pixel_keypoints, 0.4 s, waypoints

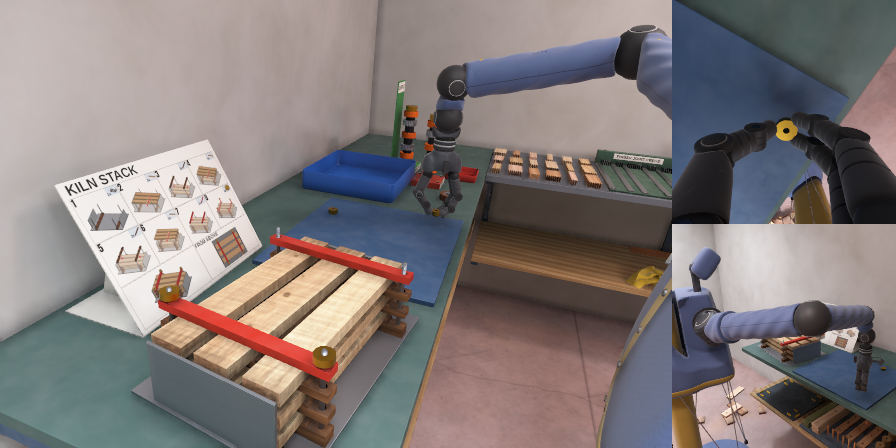R 292 -45 1323, -4 92 39, 100 2 5, 16, tips 0 -20 176, 15 18 178, -15 19 178. Base. Camera 1372, 5 -92 -39

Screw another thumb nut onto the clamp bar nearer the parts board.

R584413437576476438583475442t500520492i500484494m500483494 B500500500
